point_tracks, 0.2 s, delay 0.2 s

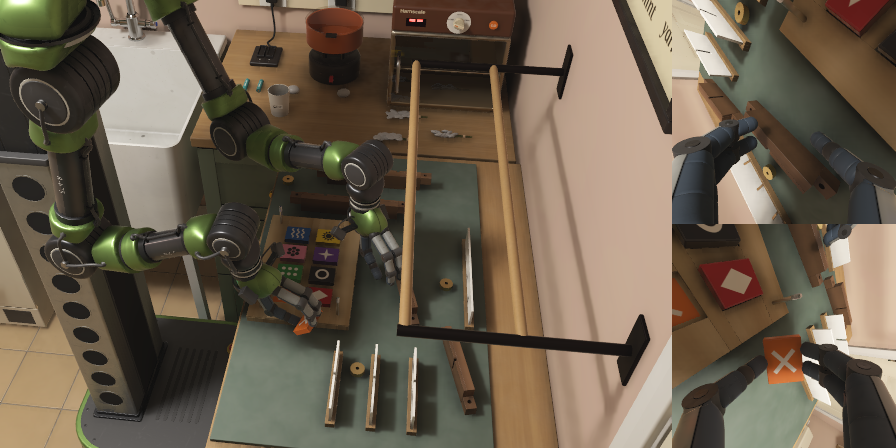R -60 173 1289, 69 63 35, 62 -28 -73, 35, tips 0 -26 144, 12 26 146, -12 26 146. L 98 99 1385, 31 94 16, -40 -2 92, 57, tips 0 38 146, 12 -37 146, -12 -37 146. Base. Camera 1091, 1 -72 -69
0: (255.2, 277.4, 1.247)
1: (294.1, 319.2, 1.309)
2: (311.6, 313.8, 1.269)
3: (0.000, -0.026, 0.144)
4: (0.012, 0.026, 0.146)
5: (-0.012, 0.026, 0.146)
10: (366.2, 216.1, 1.366)
11: (375.6, 271.2, 1.420)
12: (393.8, 274.4, 1.349)
13: (0.000, 0.038, 0.146)
14: (0.012, -0.037, 0.146)
15: (-0.012, -0.037, 0.146)
base: (0.000, 0.000, 0.000)

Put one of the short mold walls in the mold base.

0: (260.0, 256.1, 1.264)
1: (296.2, 294.7, 1.334)
2: (303.5, 302.0, 1.299)
3: (0.000, -0.013, 0.140)
4: (0.012, 0.015, 0.143)
5: (-0.012, 0.015, 0.143)
10: (380.8, 215.9, 1.357)
11: (380.3, 276.5, 1.394)
12: (414.9, 271.2, 1.353)
15: (-0.012, -0.037, 0.147)
base: (0.000, 0.000, -0.001)
